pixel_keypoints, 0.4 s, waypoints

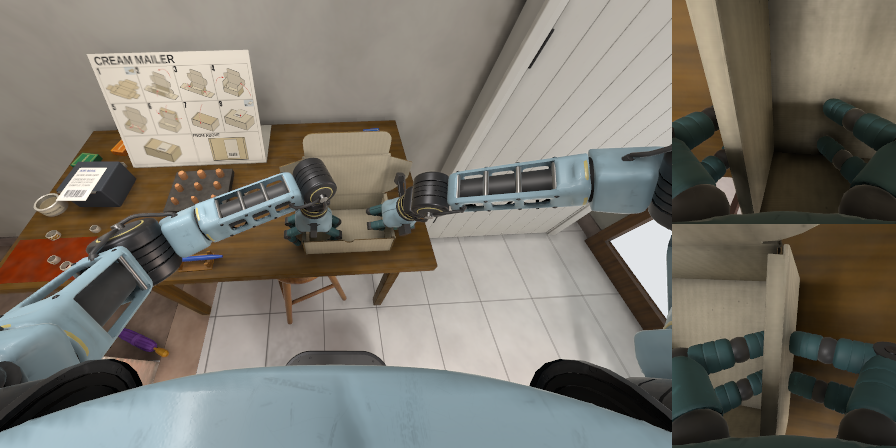R 129 -5 669, -21 22 95, 98 -1 22, 4, tips 19 -10 106, 19 9 104, -19 9 104, -19 -14 108. L -60 35 652, -9 51 85, 100 1 10, 60, tips 18 38 120, 19 -38 120, -19 -38 120, -19 37 120. Base. Head 0 58. Camera 581, 0 -53 -85

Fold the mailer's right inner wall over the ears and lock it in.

R577483529541497506547498509t500506496i500496497m500497498r500502496 L478486517489522516462521513t500500500i500500500m500500500r500515504 B500500500 E500499
